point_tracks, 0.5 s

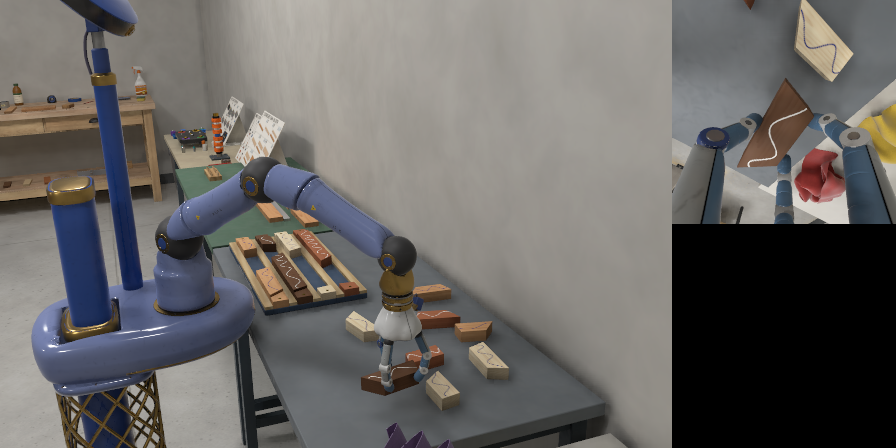R 124 297 1333, 4 95 32, 48 26 -84, 60, tips 0 -37 151, 33 20 150, -33 20 151. Base. Camera 807, -3 -95 -32
0: (396.7, 318.0, 1.295)
1: (386.5, 363.6, 1.366)
2: (408.8, 381.5, 1.300)
3: (0.000, -0.037, 0.151)
4: (0.033, 0.020, 0.150)
5: (-0.033, 0.020, 0.151)
base: (0.000, 0.000, 0.000)

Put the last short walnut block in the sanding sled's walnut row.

0: (368.1, 285.7, 1.415)
1: (359.0, 331.5, 1.476)
2: (379.5, 341.7, 1.429)
3: (0.000, -0.031, 0.150)
4: (0.031, 0.016, 0.150)
5: (-0.031, 0.016, 0.150)
